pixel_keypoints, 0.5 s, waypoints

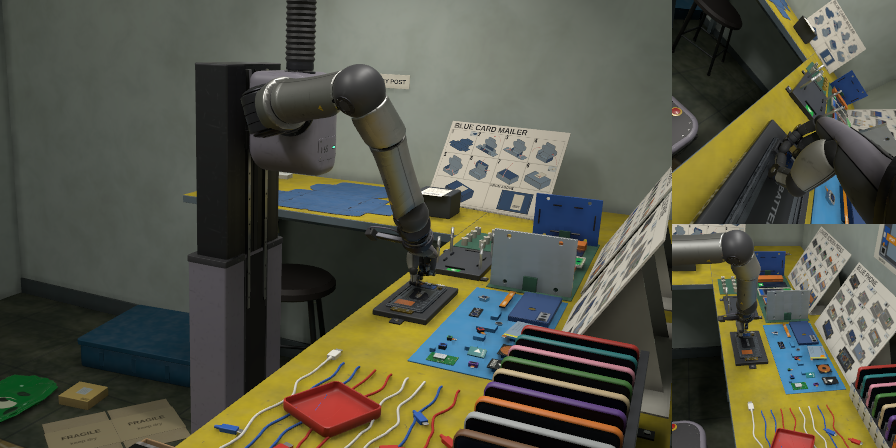R 174 131 1554, -4 97 25, 47 -20 86, 0, tips 15 31 89, 17 44 88, 5 37 57, -9 35 51. Base. Camera 515, 4 -97 -24

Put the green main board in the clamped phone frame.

R588511462578597459589592466t500487502i497517503m500500506r501499504
